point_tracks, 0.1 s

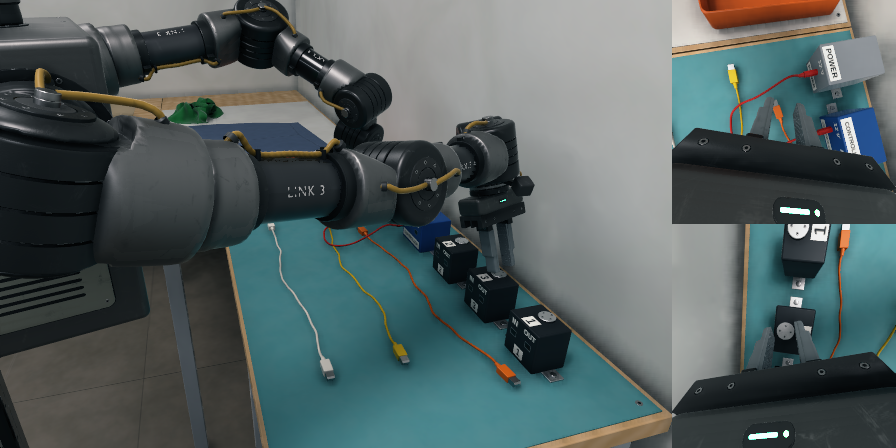R 282 65 858, 20 97 14, -82 24 -52, 30. L 63 -65 1131, 9 50 86, 99 6 -14, 29. Base. Camera 522, 0 -90 -43
0: (488.7, 192.3, 0.841)
1: (508.6, 256.9, 0.871)
2: (489.9, 265.0, 0.845)
10: (360.1, 162.2, 1.028)
11: (373.6, 194.8, 1.128)
12: (352.2, 193.7, 1.135)
base: (0.000, 0.000, 0.000)

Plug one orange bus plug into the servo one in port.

0: (491.5, 192.8, 0.838)
1: (511.0, 258.0, 0.867)
2: (491.2, 265.8, 0.843)
10: (360.7, 162.6, 1.026)
11: (373.4, 195.1, 1.127)
12: (351.9, 194.2, 1.132)
